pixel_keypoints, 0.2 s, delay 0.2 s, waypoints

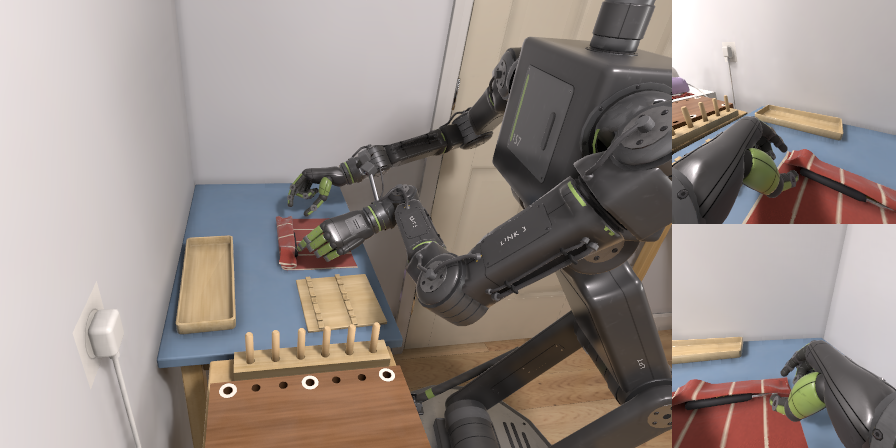R -90 -43 1083, -50 86 -6, -86 -50 9, 18, tips 15 24 125, 15 70 125, 7 44 71, -10 41 64, -22 39 59. L -58 45 940, -71 45 54, 55 -12 83, 19, tips 15 -23 125, 15 -70 125, 7 -44 74, -10 -41 66, -22 -39 59. Base. Camera 565, 7 -86 -50

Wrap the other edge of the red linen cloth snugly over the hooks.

R483402492477474501463468505t500500500i501500500m500500503r500499502l501500500 L508480486486524502473534501t500500500i500500500m500500501r500500500l501500500 B501501499
